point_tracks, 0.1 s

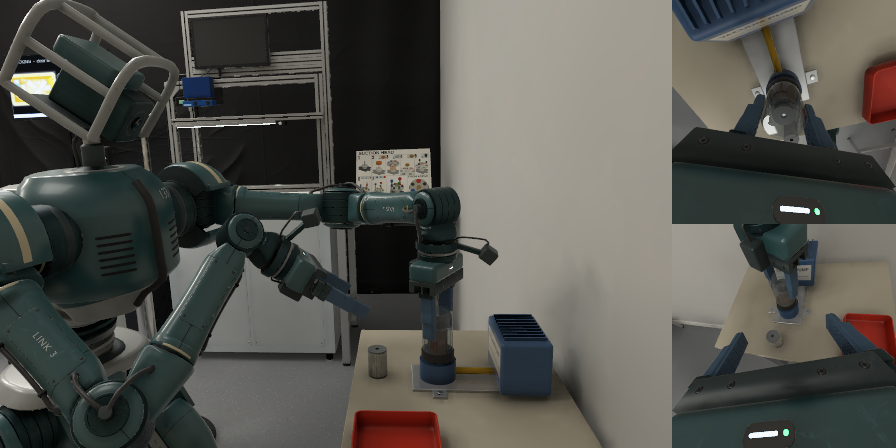R 25 121 864, 82 49 29, 22 19 -96, 110. L 174 175 905, 4 98 19, -60 18 -78, 52. Base. Camera 457, -4 -98 -20
0: (287.9, 262.3, 0.830)
1: (340.8, 284.6, 0.926)
2: (360.5, 310.3, 0.802)
10: (436.1, 257.5, 0.881)
11: (426.9, 332.2, 0.876)
12: (445.5, 318.3, 0.933)
base: (0.000, 0.000, 0.000)

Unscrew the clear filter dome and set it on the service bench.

0: (287.9, 262.3, 0.830)
1: (340.9, 284.7, 0.926)
2: (360.5, 310.4, 0.802)
10: (436.4, 257.7, 0.880)
11: (437.5, 332.6, 0.874)
12: (435.5, 318.3, 0.935)
